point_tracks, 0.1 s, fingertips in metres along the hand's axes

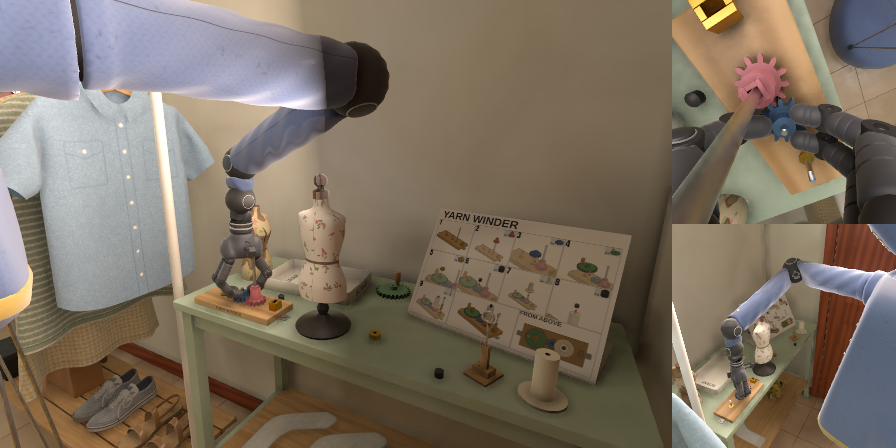R -258 193 1034, -4 97 23, -87 8 -48, 17, tips 0 -23 158, 15 15 160, -15 18 160. Base. Camera 469, -1 -97 -24
0: (240.8, 251.3, 1.007)
1: (248.3, 291.5, 1.043)
2: (235.0, 293.8, 1.025)
3 thumb: (0.000, -0.023, 0.158)
4 index: (0.015, 0.015, 0.160)
5 middle: (-0.015, 0.018, 0.160)
base: (0.000, 0.000, 0.000)

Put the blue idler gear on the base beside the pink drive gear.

0: (242.8, 240.6, 1.010)
1: (252.8, 280.8, 1.049)
2: (234.2, 284.0, 1.022)
3 thumb: (0.000, -0.030, 0.159)
4 index: (0.015, 0.025, 0.160)
5 middle: (-0.015, 0.026, 0.160)
